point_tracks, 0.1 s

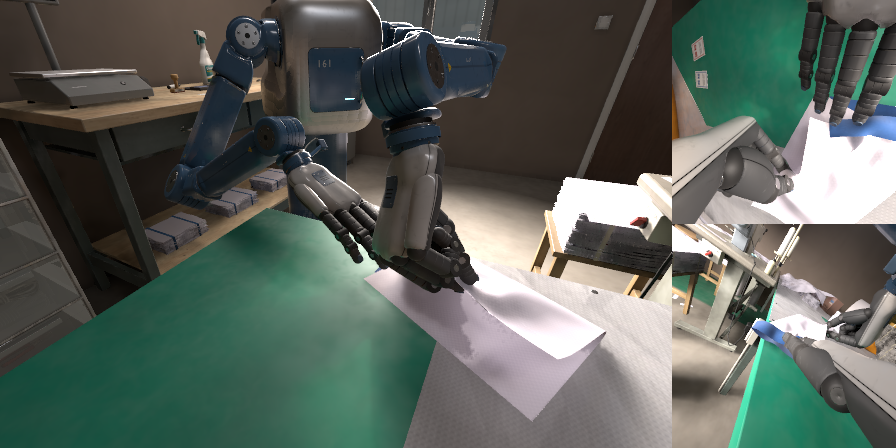R 17 54 672, 12 91 41, 74 20 -64, 42, tips 79 147 106, 38 204 137, 6 218 145, -25 206 139, -57 174 121. L 173 77 432, 73 65 22, 65 -75 8, 0, tips 17 -57 177, 24 -73 178, 9 -64 89, -14 -61 80, -31 -59 72. Camera 1062, 0 -87 -49
0: (336.4, 196.3, 0.623)
1: (332.2, 244.2, 0.692)
2: (353.5, 251.2, 0.652)
3: (0.079, 0.147, 0.106)
4: (0.038, 0.204, 0.137)
5: (0.006, 0.218, 0.145)
6: (-0.025, 0.206, 0.139)
7: (-0.057, 0.174, 0.121)
10: (399.8, 222.0, 0.406)
11: (461.8, 272.0, 0.433)
12: (453.0, 282.9, 0.431)
13: (0.017, -0.057, 0.177)
14: (0.024, -0.073, 0.178)
15: (0.009, -0.064, 0.089)
16: (-0.014, -0.061, 0.080)
17: (-0.031, -0.059, 0.072)

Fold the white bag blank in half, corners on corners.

0: (338.6, 188.4, 0.611)
1: (334.0, 237.8, 0.680)
2: (355.9, 244.6, 0.640)
5: (0.006, 0.217, 0.145)
6: (-0.025, 0.205, 0.139)
10: (398.8, 223.9, 0.406)
11: (460.7, 273.9, 0.433)
12: (451.9, 284.7, 0.431)
13: (0.023, -0.071, 0.173)
14: (0.026, -0.059, 0.174)
16: (-0.014, -0.062, 0.079)
17: (-0.030, -0.059, 0.072)
